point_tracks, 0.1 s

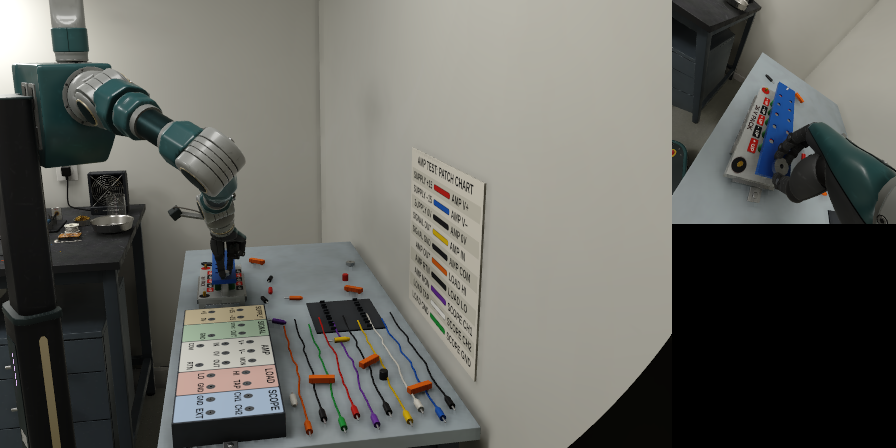R -279 117 1656, 0 97 25, 7 -25 97, 16, tips 14 32 124, 25 62 125, 6 63 125, -10 43 56, -22 42 51. Base. Camera 627, -1 -97 -26
0: (220.5, 223.4, 1.626)
1: (221.1, 272.4, 1.639)
2: (224.5, 267.8, 1.674)
3: (0.014, 0.032, 0.124)
4: (0.025, 0.062, 0.125)
5: (0.006, 0.063, 0.125)
6: (-0.010, 0.043, 0.056)
7: (-0.022, 0.042, 0.051)
base: (0.000, 0.000, 0.000)

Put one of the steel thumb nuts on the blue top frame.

0: (220.7, 223.3, 1.627)
1: (220.4, 271.2, 1.648)
2: (225.3, 268.8, 1.666)
3: (0.018, 0.050, 0.118)
4: (0.023, 0.053, 0.122)
5: (0.006, 0.053, 0.121)
6: (-0.011, 0.043, 0.055)
7: (-0.021, 0.042, 0.051)
